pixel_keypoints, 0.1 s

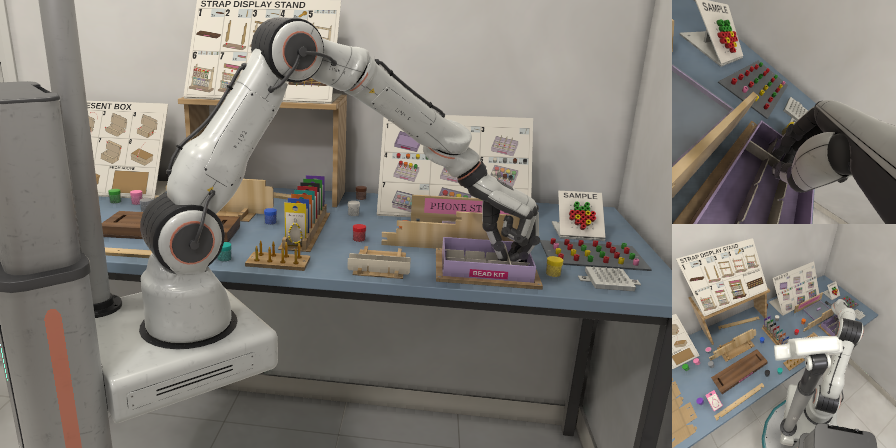R 381 67 1326, 6 95 30, 99 -1 -15, 0, tips 21 56 176, 34 76 178, 9 76 178, -14 61 79, -31 60 72. Base. Camera 543, 1 -94 -34

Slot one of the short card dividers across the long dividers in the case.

R671469501t501505498i499497499m500498499r500500500l501500500 B500500500
